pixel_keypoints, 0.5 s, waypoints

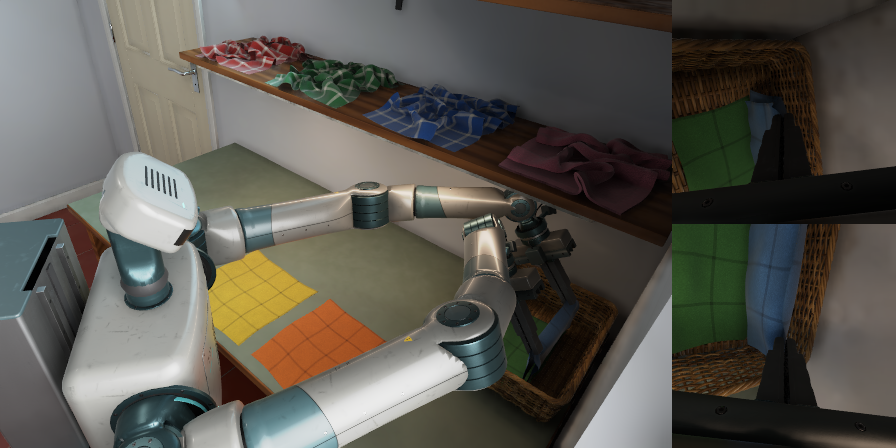R 408 253 940, 43 90 9, 59 -20 -78, 2. L 542 173 1062, 51 85 14, 58 -22 -78, 2. Base. Camera 1647, 4 -81 -58

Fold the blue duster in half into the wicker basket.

R667604510685680510692680516 L703545509726608515720610509 B500500500
